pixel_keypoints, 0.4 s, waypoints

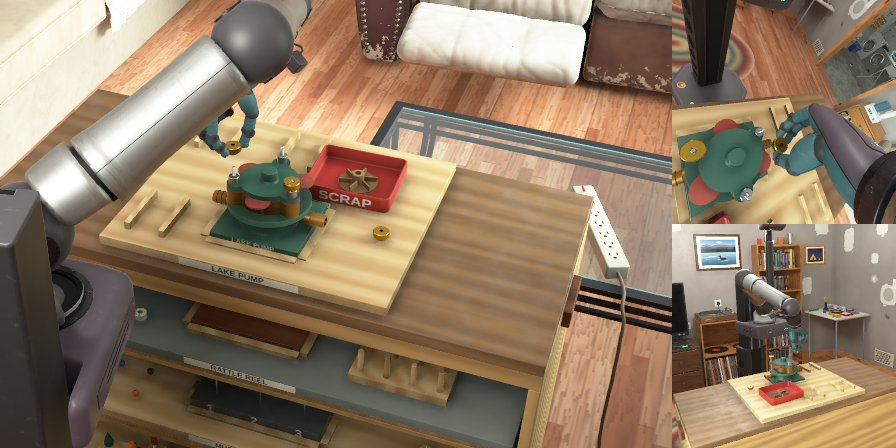R -162 -127 1762, 5 77 63, -91 29 -28, 19, tips 15 30 124, 24 64 125, 6 63 125, -10 42 56, -22 42 51. Camera 1107, 3 -80 -60

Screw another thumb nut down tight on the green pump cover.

R392301479402391483393404479t501514496i499491497m501493497r500499500l500500501
